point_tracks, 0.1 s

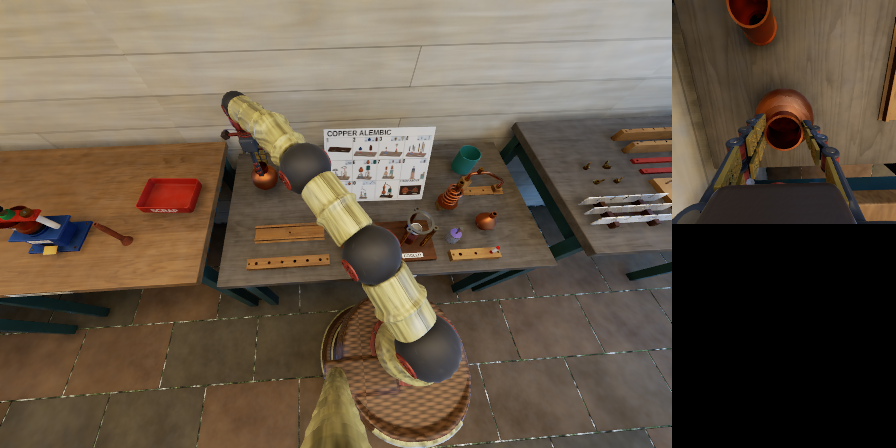R -311 -240 976, 0 46 89, 7 89 -46, 53. Base. Camera 871, 1 -47 -88
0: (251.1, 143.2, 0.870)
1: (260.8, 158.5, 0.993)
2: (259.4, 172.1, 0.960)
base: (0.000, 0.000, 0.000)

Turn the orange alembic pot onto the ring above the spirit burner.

0: (252.0, 139.7, 0.847)
1: (261.4, 156.4, 0.969)
2: (260.5, 169.1, 0.938)
